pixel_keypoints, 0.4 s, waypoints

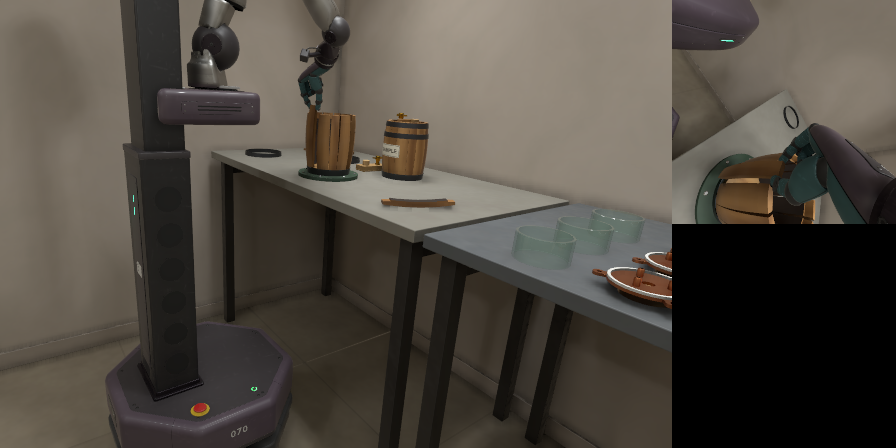R -69 -364 1323, 12 84 53, -74 -28 61, 10, tips 16 29 124, 16 62 126, 7 46 62, -11 43 56, -22 42 51. Base. Camera 1073, 6 -95 -29

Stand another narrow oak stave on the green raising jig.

R472259502480321504475320499t501510498i501490497m500500500r500500500l500500500
